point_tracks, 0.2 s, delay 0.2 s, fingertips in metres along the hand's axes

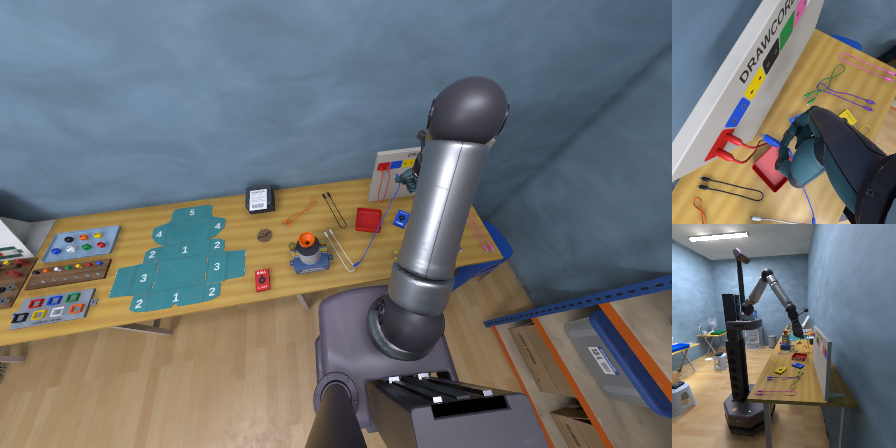R 247 -162 887, -62 20 76, 78 9 62, 0, tips 18 38 107, 19 50 108, 7 45 62, -10 43 56, -22 42 51. Base. Camera 901, 0 -51 -86
0: (425.3, 170.6, 0.796)
1: (395.7, 181.6, 0.881)
2: (398.8, 182.6, 0.893)
3 thumb: (0.018, 0.038, 0.107)
4 index: (0.019, 0.050, 0.108)
5 middle: (0.007, 0.045, 0.062)
6 ring: (-0.010, 0.043, 0.056)
7 little: (-0.022, 0.042, 0.051)
base: (0.000, 0.000, 0.000)

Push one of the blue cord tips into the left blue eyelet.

0: (421.3, 163.3, 0.817)
1: (392.6, 174.1, 0.901)
2: (395.6, 175.1, 0.914)
3 thumb: (0.020, 0.054, 0.097)
4 index: (0.023, 0.034, 0.096)
6 ring: (-0.010, 0.043, 0.055)
7 little: (-0.021, 0.042, 0.051)
